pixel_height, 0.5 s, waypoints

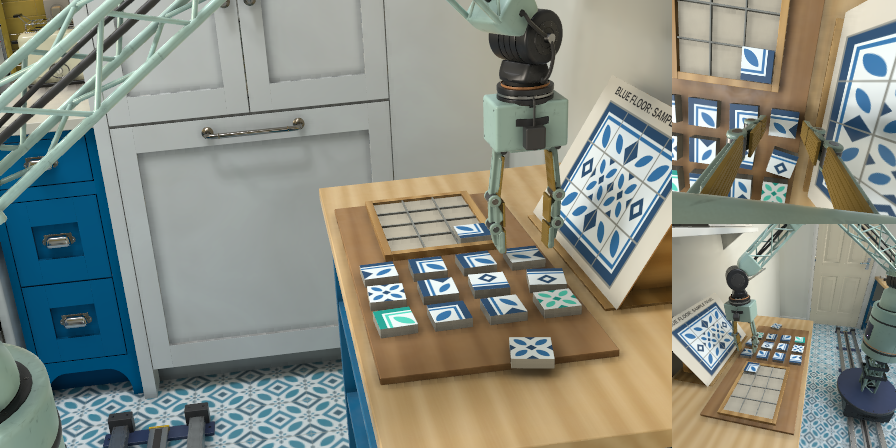R 274 603 1369, 0 100 0, 100 0 10, 69. Camera 667, -3 38 93, 100 8 0

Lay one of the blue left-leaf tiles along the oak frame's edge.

R523243046500501500500
